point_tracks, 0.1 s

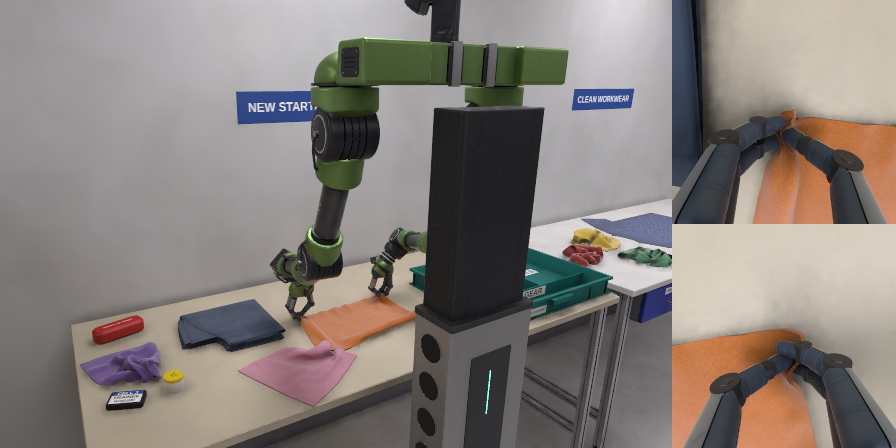R 166 273 1892, -9 90 42, 86 -14 49, 0, tips 0 0 139, 12 1 143, -12 8 146. L -129 320 1726, -10 90 42, 86 -14 49, 0, tips 0 6 141, 12 -7 144, -12 -9 145. Base. Camera 815, 0 -96 -28
0: (381.9, 266.7, 1.842)
1: (375.8, 294.1, 1.887)
2: (380.0, 293.0, 1.897)
3: (0.000, 0.000, 0.139)
4: (0.012, 0.001, 0.143)
5: (-0.012, 0.008, 0.146)
10: (300.8, 284.8, 1.676)
11: (301.0, 313.0, 1.731)
12: (295.9, 314.3, 1.721)
13: (0.000, 0.006, 0.141)
14: (0.012, -0.007, 0.144)
15: (-0.012, -0.009, 0.145)
base: (0.000, 0.000, 0.000)

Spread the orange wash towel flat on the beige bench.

0: (382.3, 266.1, 1.843)
1: (376.2, 293.5, 1.888)
2: (380.4, 292.4, 1.898)
3: (0.000, 0.004, 0.138)
4: (0.012, -0.002, 0.142)
5: (-0.012, -0.003, 0.141)
10: (298.6, 284.7, 1.671)
11: (298.9, 313.0, 1.727)
12: (293.8, 314.3, 1.717)
13: (0.000, -0.002, 0.138)
14: (0.012, 0.000, 0.141)
15: (-0.012, 0.000, 0.141)
